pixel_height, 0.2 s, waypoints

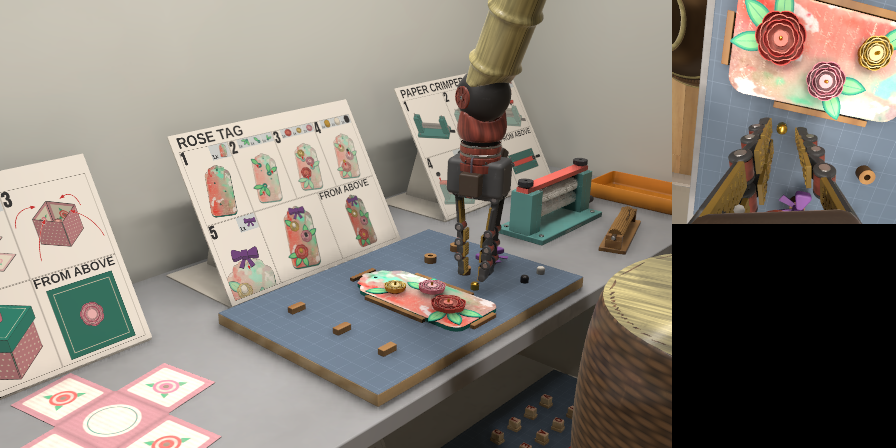R 221 516 1220, 0 100 0, -87 0 50, 26. Camera 582, 0 34 94, 100 1 0

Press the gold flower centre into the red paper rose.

R474266061501500501500
